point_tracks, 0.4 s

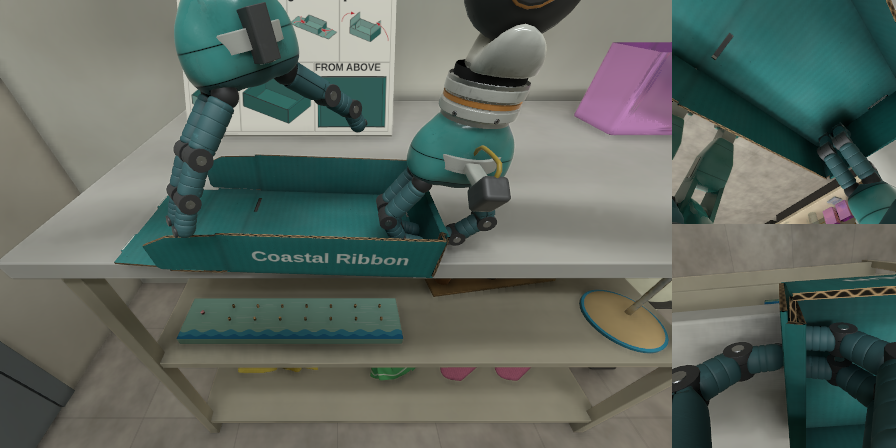R 104 23 326, -6 76 64, -100 -6 -3, 5, tips 0 -7 125, 12 14 129, -12 15 129. L -48 -47 278, 20 76 62, 74 -53 42, 126, tips 0 102 126, 12 -102 129, -12 -102 129. Base. Head 0 40. Camera 1037, 0 -77 -64
0: (461.5, 145.0, 0.249)
1: (435.4, 243.1, 0.326)
2: (414.3, 241.9, 0.326)
3: (0.000, -0.007, 0.125)
4: (0.012, 0.014, 0.129)
5: (-0.012, 0.015, 0.129)
10: (235.6, 32.2, 0.205)
11: (340.2, 145.0, 0.309)
12: (218.5, 213.3, 0.248)
13: (0.000, 0.102, 0.126)
14: (0.012, -0.102, 0.129)
15: (-0.012, -0.102, 0.129)
base: (0.000, 0.000, 0.000)
head: (0.000, 0.696)

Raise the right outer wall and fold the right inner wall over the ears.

0: (461.6, 149.6, 0.252)
1: (433.9, 245.8, 0.329)
2: (417.0, 244.8, 0.329)
3: (0.000, 0.004, 0.119)
4: (0.012, 0.002, 0.123)
5: (-0.012, 0.002, 0.123)
10: (242.6, 29.0, 0.197)
11: (355.0, 152.1, 0.289)
12: (213.7, 203.9, 0.257)
14: (0.012, -0.102, 0.128)
15: (-0.012, -0.103, 0.128)
